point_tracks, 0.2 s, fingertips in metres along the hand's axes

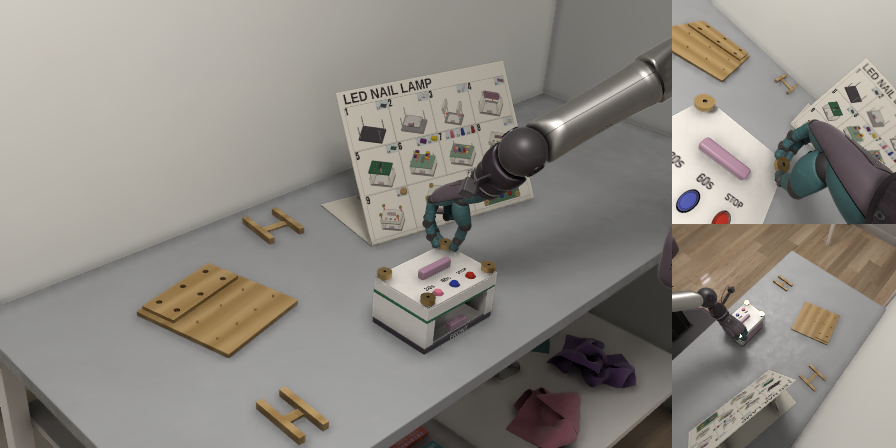R 189 31 1557, -4 87 50, -74 -36 57, 15, tips 10 31 124, 24 59 124, 6 64 126, -10 41 57, -22 41 52. Base. Camera 891, 3 -87 -49
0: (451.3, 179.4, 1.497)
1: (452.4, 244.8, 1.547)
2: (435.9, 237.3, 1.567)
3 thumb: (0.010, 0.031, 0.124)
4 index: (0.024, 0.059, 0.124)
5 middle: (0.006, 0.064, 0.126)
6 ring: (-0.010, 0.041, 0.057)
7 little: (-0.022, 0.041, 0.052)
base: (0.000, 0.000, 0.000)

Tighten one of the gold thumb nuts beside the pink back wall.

0: (450.8, 179.0, 1.497)
1: (448.5, 243.1, 1.550)
2: (438.8, 238.6, 1.562)
3 thumb: (0.020, 0.048, 0.119)
4 index: (0.023, 0.054, 0.122)
5 middle: (0.006, 0.053, 0.122)
6 ring: (-0.011, 0.041, 0.057)
7 little: (-0.022, 0.042, 0.051)
